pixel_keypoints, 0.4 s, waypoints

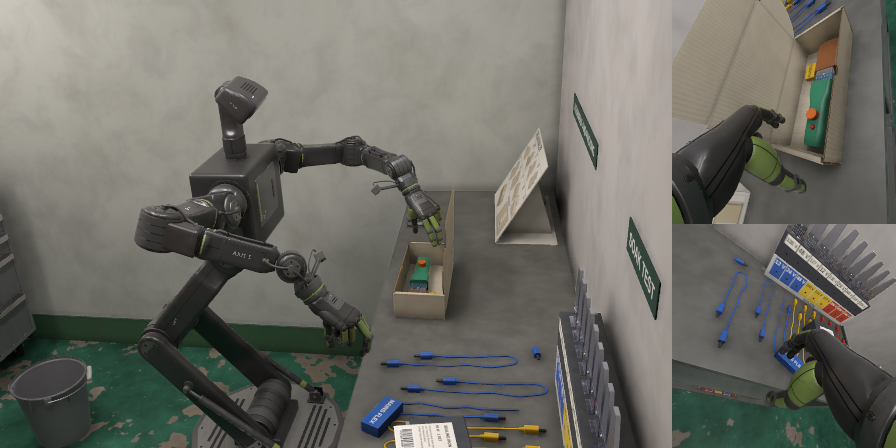R 25 269 1536, 10 90 42, 92 8 -39, 63, tips 15 8 125, 24 86 126, 7 86 125, -10 40 66, -22 39 60. L 271 35 2091, 23 86 45, -46 -31 83, 96, tips 15 9 124, 23 -103 125, 6 -102 125, -10 -40 66, -22 -39 60. Base. Camera 992, -7 -91 -40

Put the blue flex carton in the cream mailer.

R521634466509698469541711466t500501500i500500500m500500500r500500500l500500500 L581435564568481554600489572t500500500i500500500m500500500r500500500l500500500 B500500500
